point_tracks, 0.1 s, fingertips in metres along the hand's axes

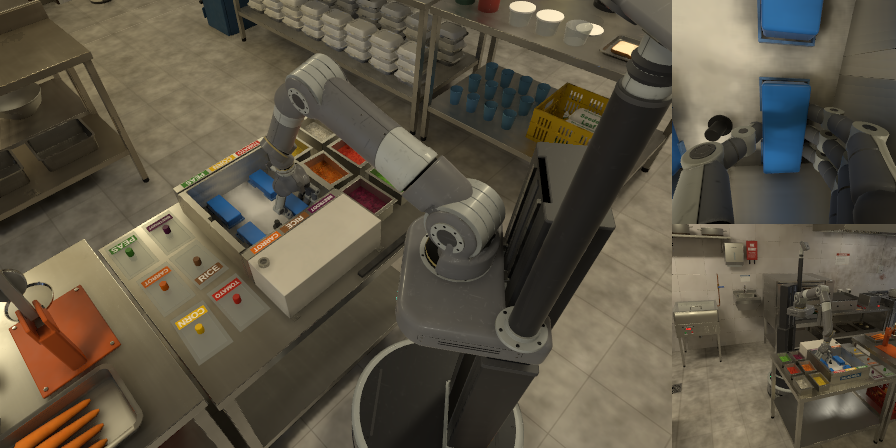R -127 -57 1507, 13 60 79, 72 -61 34, 50, tips 0 -38 175, 30 35 178, 0 35 178, -30 35 178. Base. Camera 1929, -5 -66 -75
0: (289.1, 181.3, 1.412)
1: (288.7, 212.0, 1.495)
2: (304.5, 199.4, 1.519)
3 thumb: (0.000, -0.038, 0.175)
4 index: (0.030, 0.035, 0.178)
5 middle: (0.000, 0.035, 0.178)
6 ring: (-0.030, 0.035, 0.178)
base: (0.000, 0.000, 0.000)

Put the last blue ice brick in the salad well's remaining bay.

0: (289.2, 181.9, 1.414)
1: (288.6, 212.7, 1.496)
2: (304.7, 199.9, 1.521)
3 thumb: (0.000, -0.040, 0.176)
4 index: (0.030, 0.037, 0.178)
5 middle: (0.000, 0.037, 0.178)
6 ring: (-0.030, 0.037, 0.178)
